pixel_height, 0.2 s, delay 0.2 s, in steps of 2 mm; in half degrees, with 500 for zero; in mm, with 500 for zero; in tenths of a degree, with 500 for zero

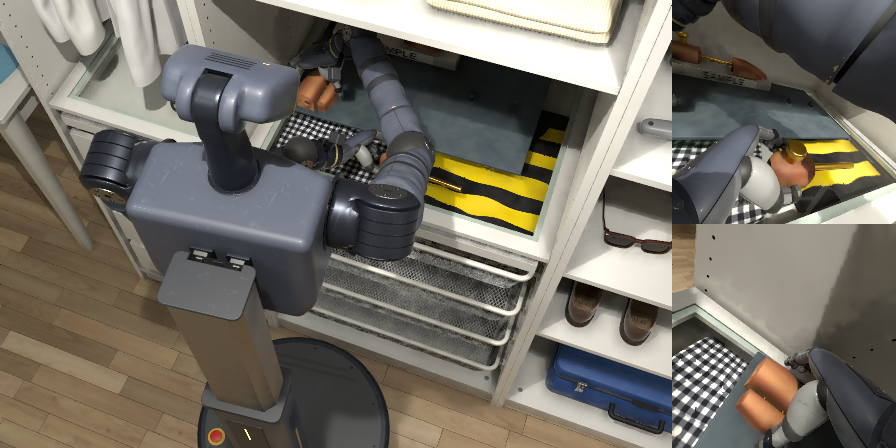R -103 1438 1209, -1 100 0, -93 -1 37, 96, tips 15 -14 122, 21 105 124, 4 109 124, -12 108 121, -28 106 101. L 69 1446 990, 77 56 -30, -37 1 -93, 46, tips 16 -16 124, 25 -76 125, 7 -78 126, -10 -43 56, -22 -42 51. Base. Camera 2424, -3 86 50, 100 4 0

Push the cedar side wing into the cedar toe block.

R318087492500503500500t500500500i500501499m500500500r500500500l500499500 L393165487499500501485t501462488i497520495m499520494r500501500l501500500 B500500500
